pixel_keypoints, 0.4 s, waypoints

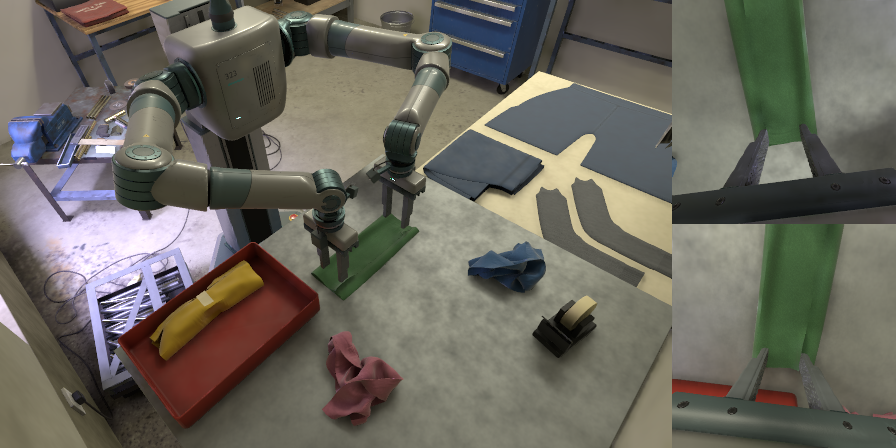R -5 111 1048, 5 68 73, 71 49 -51, 51. L 162 -18 1155, 5 68 73, -71 -49 51, 50. Base. Camera 887, -5 -68 -73

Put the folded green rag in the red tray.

R493525520486561518506585519 L559448519547487517567505518 B500500500
